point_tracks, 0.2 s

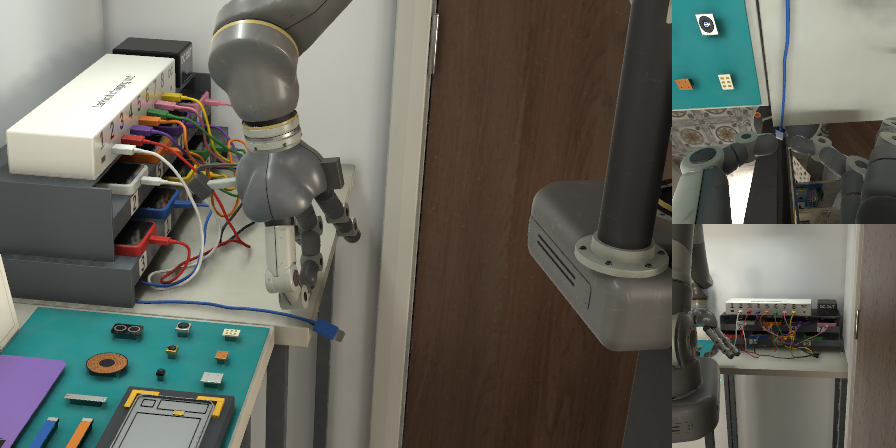R -34 74 1172, 17 90 39, 21 -42 88, 14, tips 0 -20 158, 30 123 158, 0 18 160, -30 123 159. Base. Camera 1415, 4 -92 -39
0: (283.8, 190.6, 1.126)
1: (300.9, 297.3, 1.158)
2: (308.0, 282.7, 1.187)
3: (0.000, -0.020, 0.158)
4: (0.030, 0.123, 0.158)
5: (0.000, 0.018, 0.160)
6: (-0.030, 0.123, 0.159)
base: (0.000, 0.000, 0.000)

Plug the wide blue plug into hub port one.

0: (285.6, 201.5, 1.130)
1: (300.4, 307.7, 1.162)
2: (307.7, 292.8, 1.193)
3: (0.000, -0.019, 0.158)
4: (0.030, 0.125, 0.157)
5: (0.000, 0.017, 0.161)
6: (-0.030, 0.125, 0.157)
